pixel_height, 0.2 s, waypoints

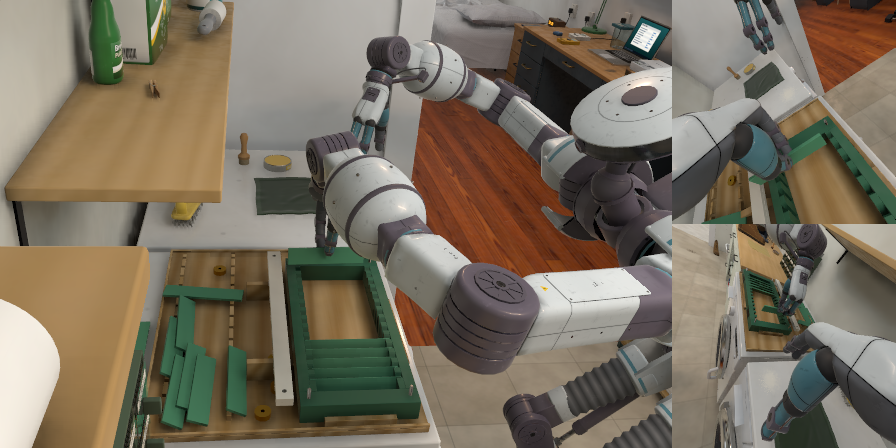R 123 631 1523, 0 100 0, -47 0 -88, 119, tips 21 -14 152, 34 130 154, 9 130 155. L 35 705 1197, 0 99 -13, 13 -13 -98, 0, tips 22 -47 153, 29 -68 154, 6 -67 154. Base. Camera 825, 3 48 88, 100 -7 0

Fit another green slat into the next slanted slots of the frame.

R366153193500499501500t500500500i500500500 L339268123477501498499t503477491i500515494m500508496 B500500500
